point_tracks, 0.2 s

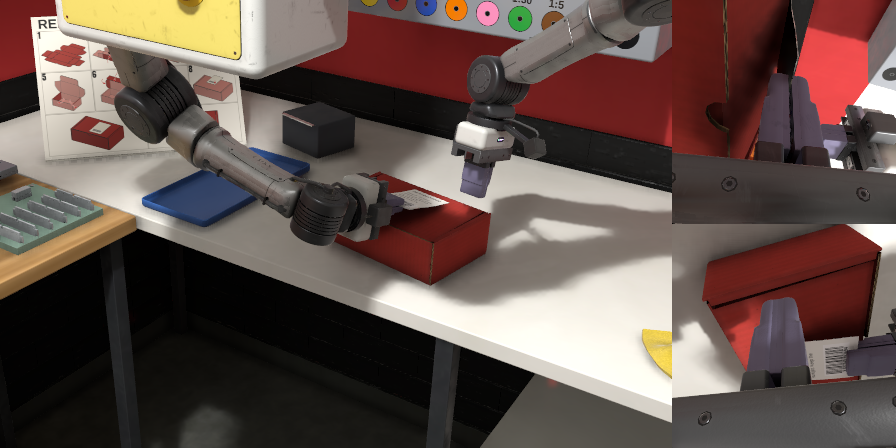R 220 -58 1380, -17 94 30, -66 11 -74, 0. L 89 -35 1415, 66 -12 74, 17 -94 -30, 0. Camera 701, 3 -89 -45
0: (489.7, 113.2, 1.345)
1: (476.3, 186.1, 1.388)
2: (469.4, 187.1, 1.373)
10: (341.5, 209.2, 1.326)
11: (390.7, 195.6, 1.412)
12: (388.4, 207.3, 1.418)

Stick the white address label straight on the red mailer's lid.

0: (489.8, 113.2, 1.345)
1: (476.3, 186.1, 1.388)
2: (469.4, 187.1, 1.373)
10: (340.3, 215.6, 1.328)
11: (389.5, 201.9, 1.414)
12: (387.2, 213.4, 1.420)
